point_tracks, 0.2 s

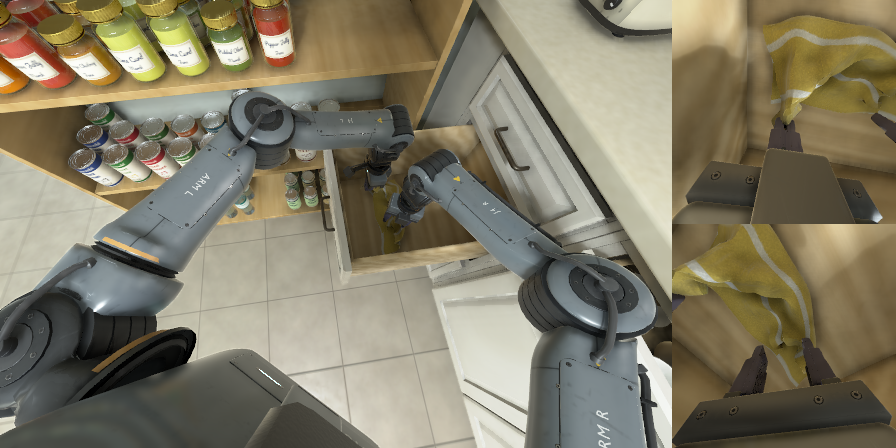R 192 -13 728, -5 33 94, 95 32 -6, 50. L 113 -130 768, -5 30 95, 11 95 -30, 3. Base. Head 31 69. Camera 1185, 0 -36 -93
0: (407.1, 203.6, 0.615)
1: (383.7, 215.5, 0.730)
2: (404.3, 222.3, 0.726)
10: (375.6, 166.0, 0.653)
11: (368.4, 188.0, 0.764)
12: (367.4, 182.1, 0.771)
base: (0.000, 0.000, 0.000)
head: (0.548, 1.201)

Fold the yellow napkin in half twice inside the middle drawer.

0: (406.8, 203.0, 0.616)
1: (383.4, 214.6, 0.732)
2: (403.8, 221.9, 0.727)
10: (375.6, 166.0, 0.653)
11: (368.5, 188.4, 0.764)
12: (367.4, 181.7, 0.771)
